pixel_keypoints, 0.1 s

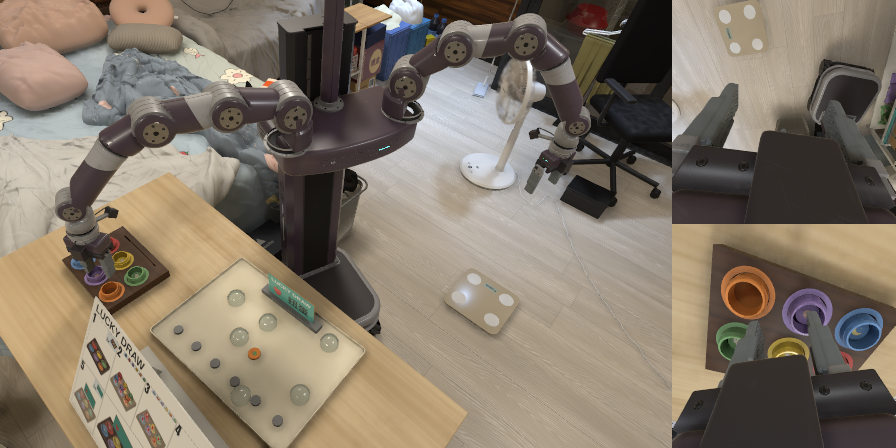R -624 118 1136, -8 73 68, -97 -21 10, 48. L 629 -123 1314, -7 68 73, -87 31 -37, 94. Base. Camera 1023, 7 -68 -73

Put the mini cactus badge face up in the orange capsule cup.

R266526484292577487267570485 L720391500690446500716431500 B500500500
